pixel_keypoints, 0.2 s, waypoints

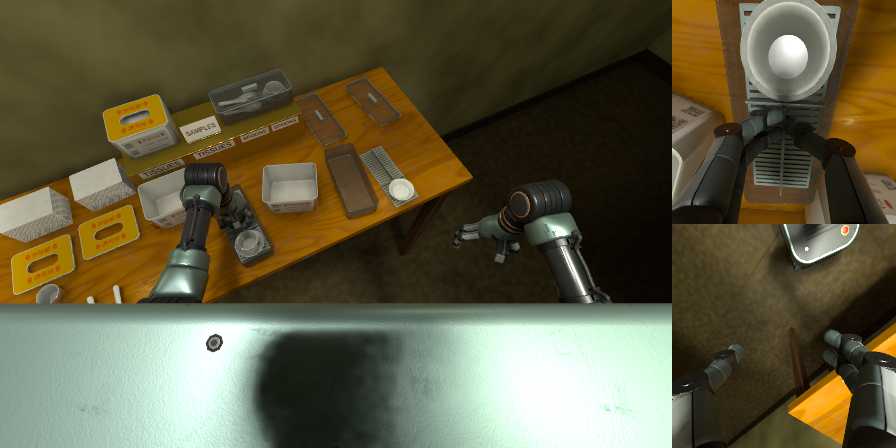R 360 58 729, 0 42 91, -94 -30 14, 87, tips 0 -53 146, 12 52 147, -12 51 147. L -283 -2 850, 1 42 91, -86 46 -21, 0, tips 0 7 145, 12 -7 146, -12 -7 146. Base. Head 0 65. Camera 834, 0 -42 -91

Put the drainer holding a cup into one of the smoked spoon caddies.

R666504500664544499619522501t500500500i500500500m500500500 L392474525401505521410498523t500490495i500508496m500509496 B500500500
